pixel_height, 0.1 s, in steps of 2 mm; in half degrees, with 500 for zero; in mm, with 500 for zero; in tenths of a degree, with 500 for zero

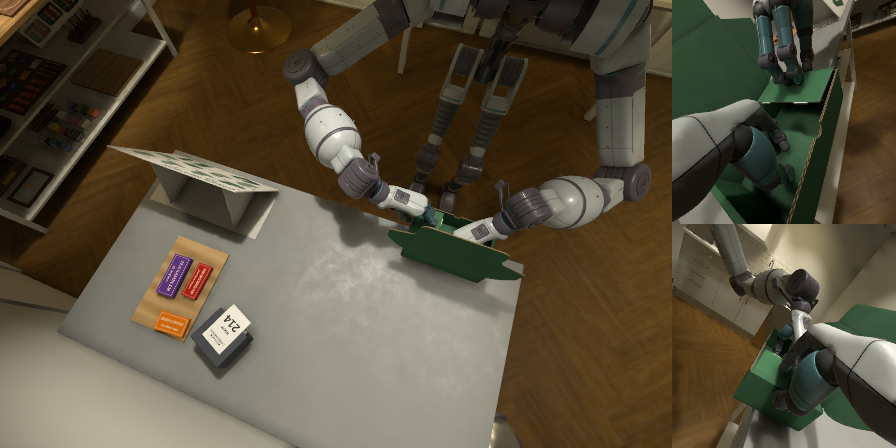R 199 953 397, 31 94 -13, 87 -33 -35, 35, tips 21 30 153, 30 86 155, 5 86 154. L 333 1021 333, 0 100 1, 92 0 39, 25, tips 21 -35 152, 29 -78 154, 6 -82 154. Base. Camera 1893, -4 93 38, 100 5 0

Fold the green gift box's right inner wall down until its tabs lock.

R414220465499500495499t500500500i500501500m501498500 L456247431500500500499t501498500i500497501m500500500 B500500500
